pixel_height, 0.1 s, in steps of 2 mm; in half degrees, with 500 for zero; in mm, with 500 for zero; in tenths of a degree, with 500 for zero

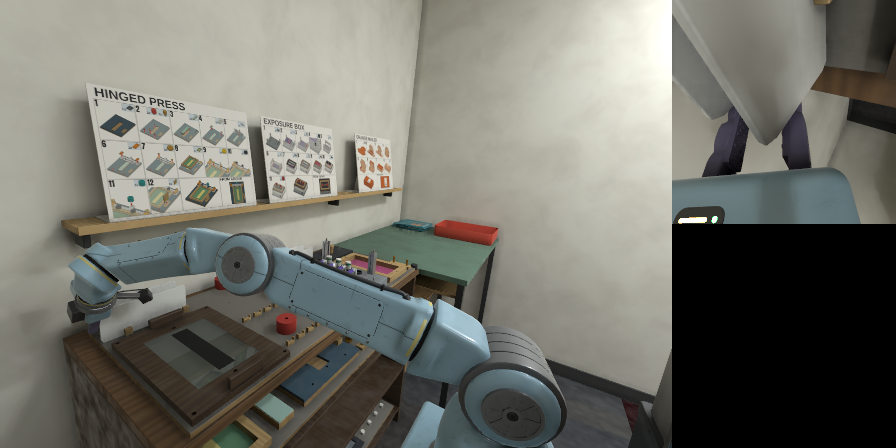R -526 399 610, -43 85 30, 70 53 -49, 28. Base. Camera 1254, 1 21 98, 100 -6 0

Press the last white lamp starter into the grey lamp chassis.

R095324427 B500500500
